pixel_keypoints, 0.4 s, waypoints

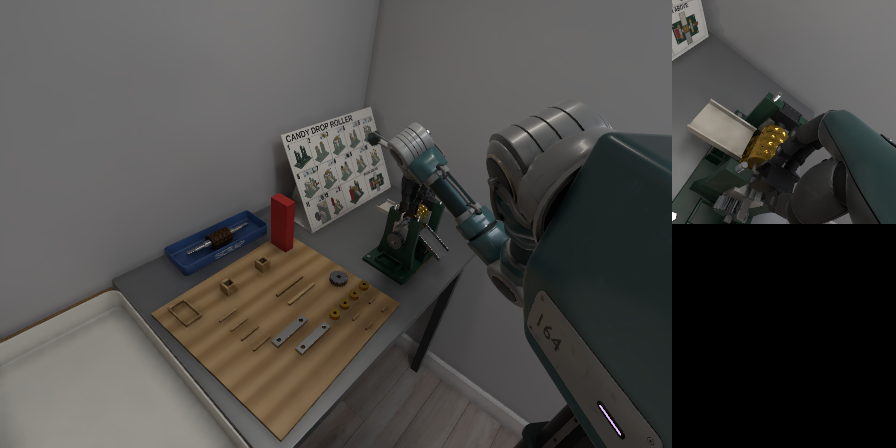R 187 -51 929, -11 79 61, 67 -39 63, 18, tips 15 30 124, 23 62 126, 6 63 125, -10 42 56, -22 41 51. Base. Camera 703, 11 -79 -60

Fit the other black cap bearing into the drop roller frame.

R584408503569472508574467498t502518494i499490497m500491496r500499500l501499500 B500500500
